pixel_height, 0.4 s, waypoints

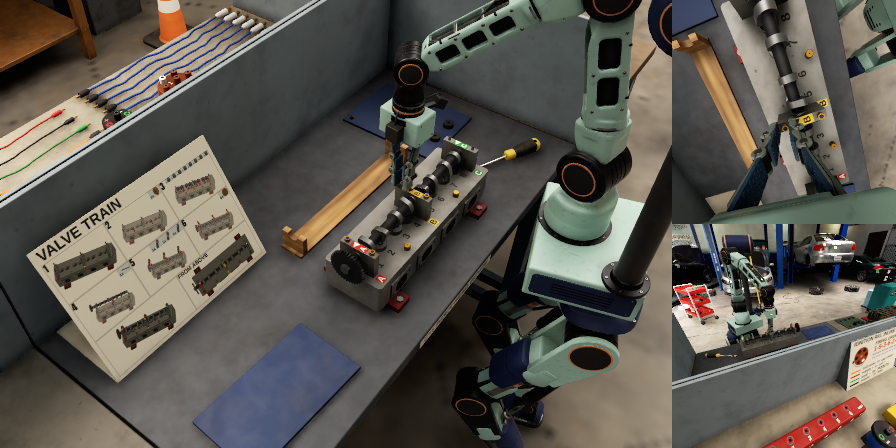R 142 971 1077, 1 100 0, 75 -1 -66, 16. Base. Camera 1140, 0 72 70, 100 0 0

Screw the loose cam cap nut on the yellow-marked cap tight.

R401178169499397501500 B500500500
